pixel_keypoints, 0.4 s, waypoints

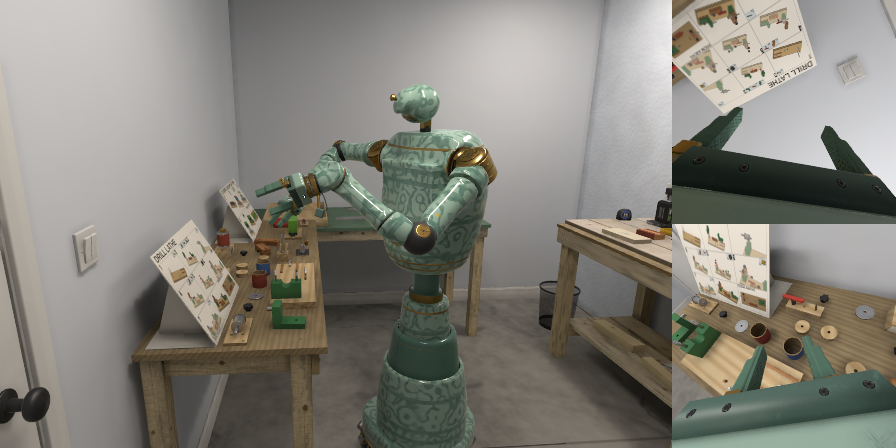R -237 -4 1730, -58 75 -33, -65 -18 74, 51. L -197 -62 1245, -94 34 2, -17 -40 -90, 110. Base. Camera 619, -1 -97 -24

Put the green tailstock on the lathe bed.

R458464500 L468462522420458541438507509 B500500500
